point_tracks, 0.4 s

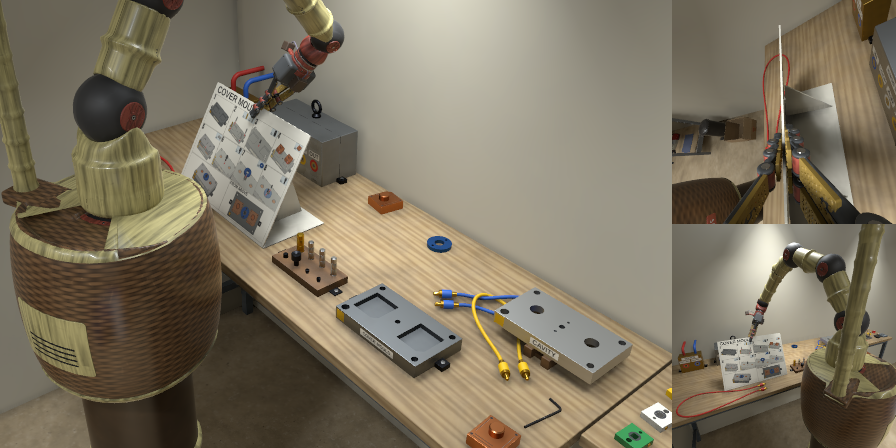R -201 -288 1984, -65 59 48, 66 14 73, 2. Base. Camera 1058, 2 -85 -53
0: (285.7, 79.4, 1.927)
1: (253.5, 110.0, 1.976)
2: (259.8, 112.1, 1.992)
base: (0.000, 0.000, 0.000)

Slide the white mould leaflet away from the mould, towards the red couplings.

0: (285.2, 83.5, 1.902)
1: (252.7, 114.6, 1.951)
2: (258.5, 116.6, 1.965)
